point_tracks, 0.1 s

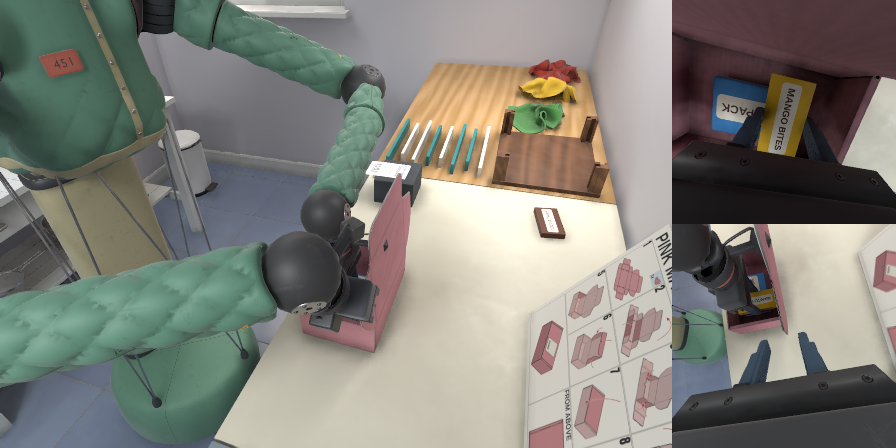R 23 127 649, 29 36 89, 93 12 -36, 40. L 27 152 872, 22 81 55, -36 59 -72, 54. Base. Camera 699, -6 -79 -61
0: (325.3, 289.6, 0.543)
1: (332.0, 303.5, 0.660)
2: (369.3, 311.2, 0.638)
10: (335.5, 252.3, 0.806)
11: (342.0, 311.5, 0.845)
12: (354.3, 285.3, 0.898)
base: (0.000, 0.000, 0.000)

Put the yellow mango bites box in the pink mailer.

0: (325.5, 289.5, 0.543)
1: (332.1, 303.5, 0.660)
2: (369.3, 311.3, 0.639)
10: (335.6, 255.7, 0.812)
11: (341.7, 316.4, 0.847)
12: (355.5, 286.7, 0.908)
